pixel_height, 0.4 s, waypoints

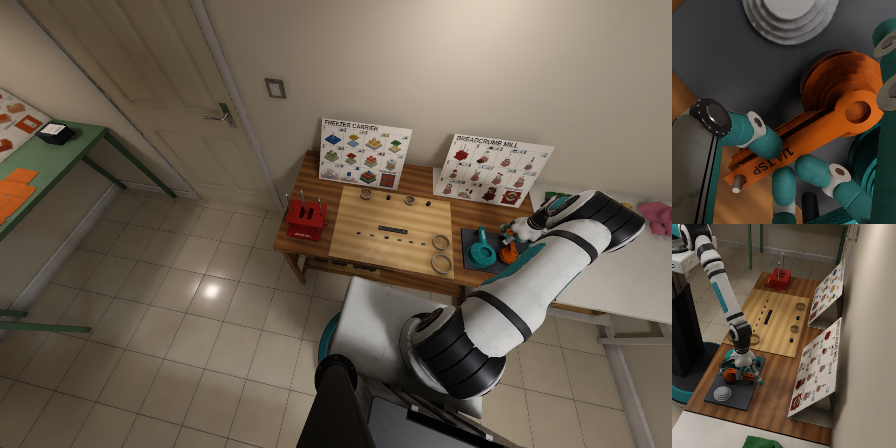R 752 886 392, 7 100 -1, -98 7 18, 16, tips 0 -16 132, 94 -30 143, 9 13 132, -9 13 133, -97 -32 142. Base. Camera 964, 0 88 47, 100 0 0

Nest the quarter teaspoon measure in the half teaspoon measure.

R508240068500500500485t500504498i500500500m500497499r501497499l496499497 B500500500
